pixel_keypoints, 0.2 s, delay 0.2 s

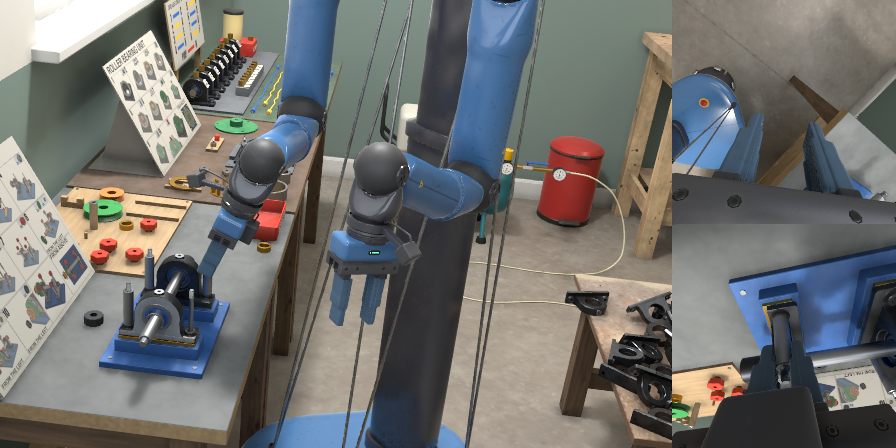R -224 73 1559, -46 79 40, -9 41 -91, 16. L 24 132 1303, -17 94 30, -89 -1 -46, 40. Base. Camera 832, 9 -91 -41

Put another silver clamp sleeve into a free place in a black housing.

R401480500376552504369571496 L530519500 B500500500
